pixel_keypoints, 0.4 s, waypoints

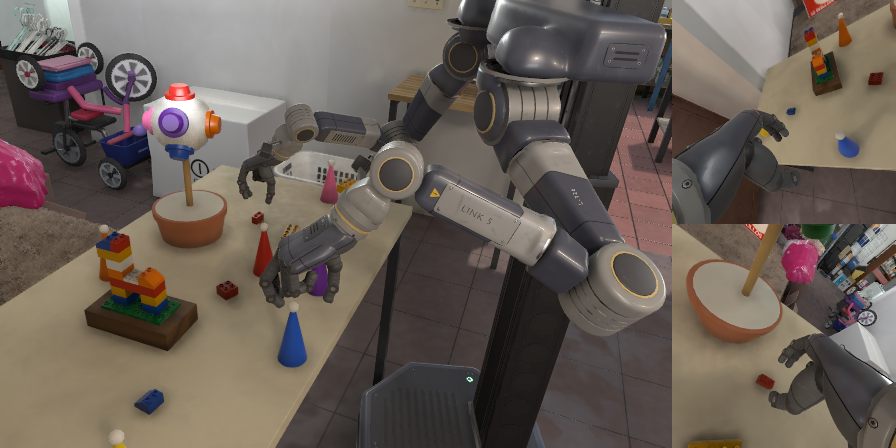R -196 -70 1325, -5 87 49, -88 -27 38, 46, tips 15 16 124, 24 77 126, 7 77 125, -10 40 66, -21 39 59. L -47 104 773, -5 87 49, 99 -1 11, 56, tips 15 -11 124, 24 -82 125, 7 -82 125, -10 -40 66, -21 -39 60. Base. Camera 1422, 5 -87 -49

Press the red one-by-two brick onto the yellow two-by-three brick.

R420398506433470505410459507t500500500i500500500m500500500r500500499l500500500 L469498500495603500439605499t500501500i500500500m500500500r500500500l500500500 B500500500
